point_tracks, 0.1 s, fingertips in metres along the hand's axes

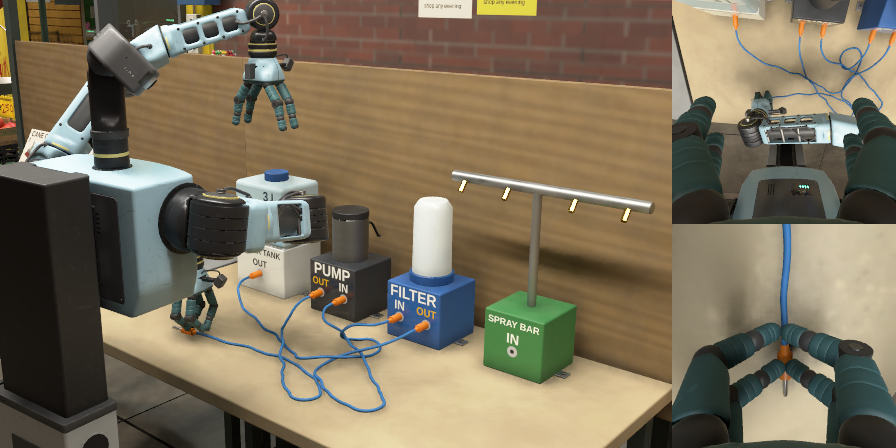R -302 222 1858, 6 97 24, -50 24 -83, 0, tips 19 -10 127, 19 5 126, -19 8 126, -19 -7 126. L -151 -218 1816, 1 96 27, 79 16 -59, 112, tips 19 66 131, 19 -66 131, -19 -66 131, -19 66 131. Base. Camera 735, -1 -96 -27
0: (190.1, 272.8, 1.828)
1: (198.6, 324.0, 1.866)
2: (192.8, 327.2, 1.849)
3 thumb: (0.019, -0.010, 0.127)
4 index: (0.019, 0.005, 0.126)
5 middle: (-0.019, 0.008, 0.126)
6 ring: (-0.019, -0.007, 0.126)
10: (262.1, 62.5, 1.784)
11: (287.3, 122.8, 1.777)
12: (241.1, 117.2, 1.855)
13 thumb: (0.019, 0.066, 0.131)
14 index: (0.019, -0.066, 0.131)
15 middle: (-0.019, -0.066, 0.131)
16 ring: (-0.019, 0.066, 0.131)
base: (0.000, 0.000, 0.000)

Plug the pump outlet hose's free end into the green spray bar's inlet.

0: (190.4, 276.7, 1.830)
1: (200.8, 326.9, 1.873)
2: (191.4, 332.1, 1.846)
3 thumb: (0.019, -0.013, 0.131)
4 index: (0.019, 0.011, 0.132)
5 middle: (-0.019, 0.018, 0.131)
6 ring: (-0.019, -0.017, 0.131)
10: (262.2, 62.5, 1.783)
11: (287.4, 122.8, 1.776)
12: (241.1, 117.3, 1.854)
